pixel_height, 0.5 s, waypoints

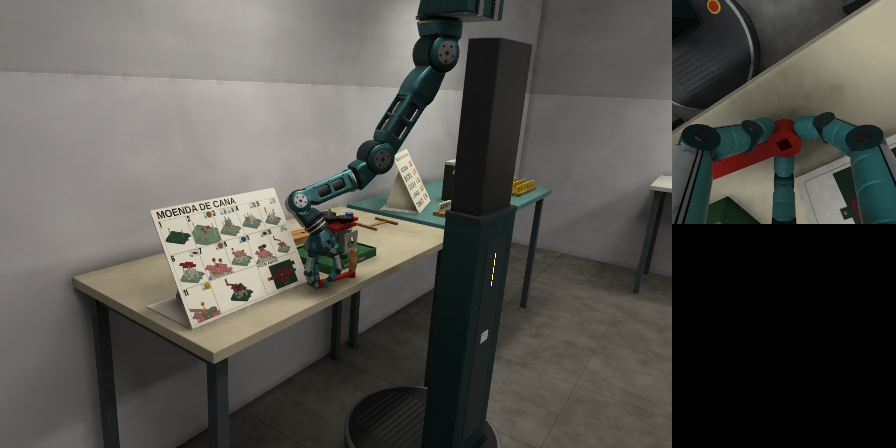R -23 552 1347, 0 100 0, -99 0 17, 20, tips 0 -17 151, 16 9 150, -17 10 151. Base. Camera 576, 1 27 96, 100 -4 0

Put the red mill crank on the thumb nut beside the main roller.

R319271053501510500485t500521489i476486485m527484482 B500500500
